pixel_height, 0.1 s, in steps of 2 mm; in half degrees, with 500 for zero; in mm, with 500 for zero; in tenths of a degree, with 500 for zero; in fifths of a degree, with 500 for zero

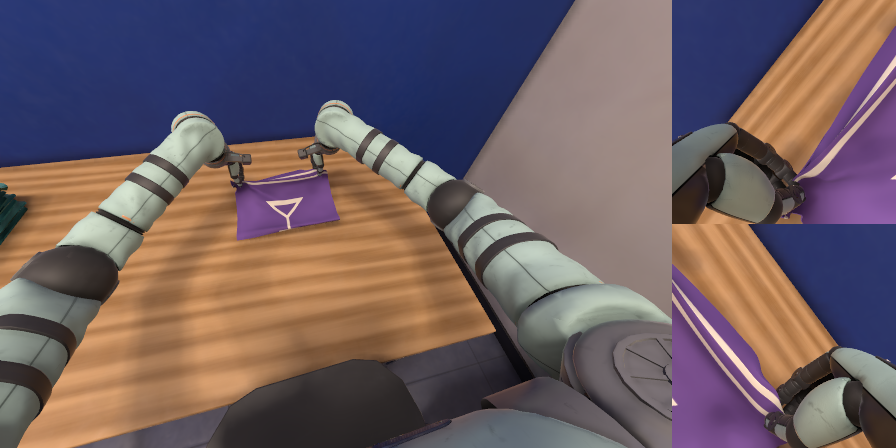R -31 457 524, 5 99 -12, -37 13 92, 0, tips 13 36 102, 18 48 105, 3 48 104. L -245 455 470, 2 99 -13, 12 -13 -98, 0, tips 15 -37 103, 17 -49 105, 3 -48 105. Base. Head -15 45. Camera 1339, 3 80 60, 100 -4 0

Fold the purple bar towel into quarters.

R318173434501500500500t502514494i500488496m500497498 L240183435501499501500t500486494i500511496m501505497 B500500500 E501500
